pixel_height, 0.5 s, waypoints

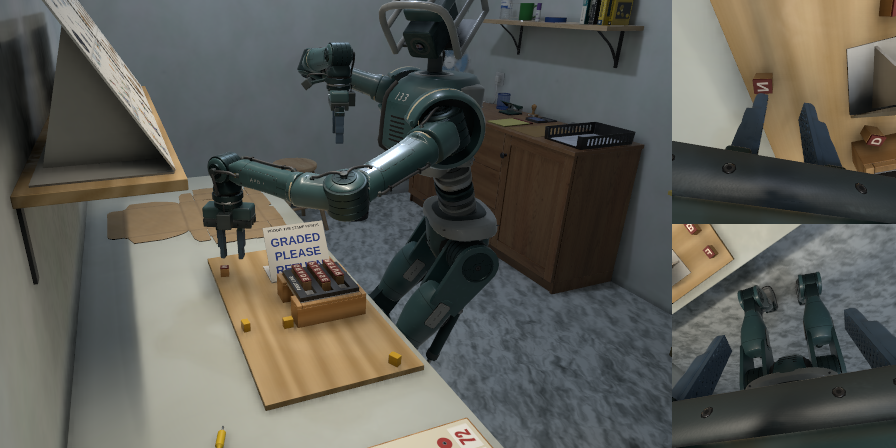R 9 338 1452, 0 100 0, -7 0 100, 110. L -237 551 1138, 1 100 0, 99 -1 -11, 32. Base. Camera 628, 0 39 92, 100 -1 0

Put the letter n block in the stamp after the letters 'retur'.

R337133290 L223256059500471501500
